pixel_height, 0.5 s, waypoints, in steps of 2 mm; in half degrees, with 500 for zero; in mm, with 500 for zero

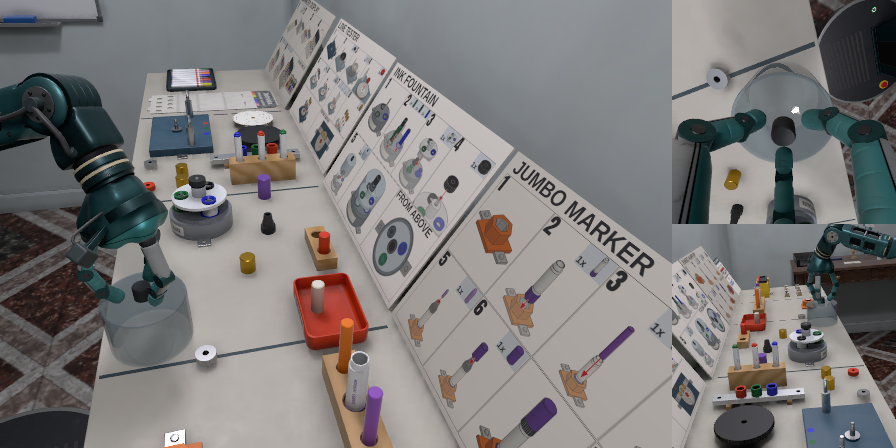R -241 428 480, 0 100 0, -83 0 56, 40, tips 0 -28 152, 24 14 153, -24 14 152. Camera 1361, 2 55 83, 100 -4 0

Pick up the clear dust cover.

R140286467500500500466t500515500i487492500m512493500
